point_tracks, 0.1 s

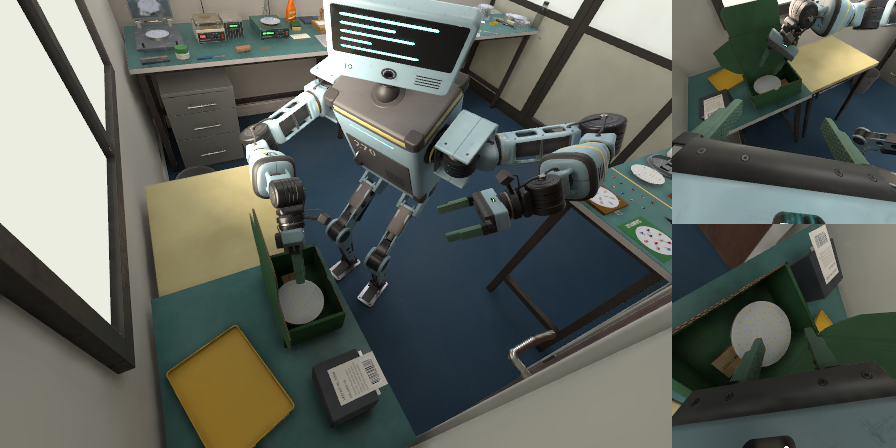R -89 128 803, 15 98 14, 7 13 -99, 56. L 262 -4 752, -91 28 29, 11 -53 84, 110. Base. Camera 828, 9 -65 -75
0: (291.5, 227.1, 0.787)
1: (300.3, 269.6, 0.841)
2: (299.0, 278.3, 0.766)
10: (500.3, 206.0, 0.717)
11: (441.2, 207.5, 0.807)
12: (451.5, 236.9, 0.698)
base: (0.000, 0.000, 0.000)

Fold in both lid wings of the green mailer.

0: (292.2, 219.4, 0.788)
1: (302.3, 261.7, 0.843)
2: (296.7, 270.7, 0.769)
10: (500.3, 205.9, 0.717)
11: (441.3, 207.4, 0.807)
12: (451.5, 236.8, 0.698)
